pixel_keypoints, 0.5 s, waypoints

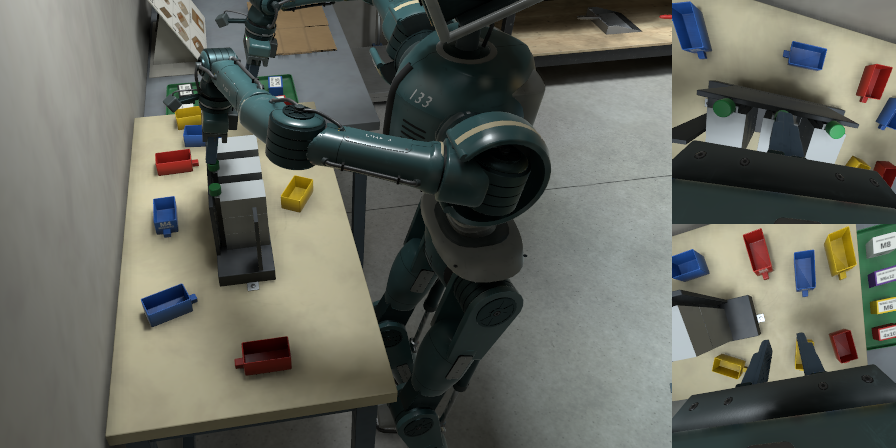R -204 -334 1560, -26 75 61, -18 -66 73, 36. L -256 -138 1356, -19 75 64, -17 -66 73, 0. Base. Camera 1875, 0 -74 -67

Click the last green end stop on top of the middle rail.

R421217500413296500411279500 L378320498374385507375408489 B500500500
